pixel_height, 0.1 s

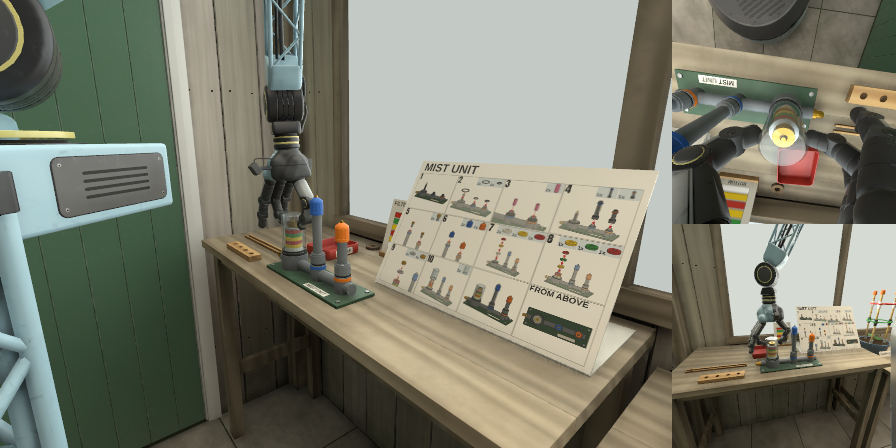R -108 192 846, 4 100 -3, -66 5 75, 52, tips 0 -39 165, 30 95 176, 0 36 163, -30 95 176. Camera 312, 0 23 97, 100 1 0

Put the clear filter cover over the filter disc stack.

R292222120500553500485t500508498i500500500m500488497r500500500
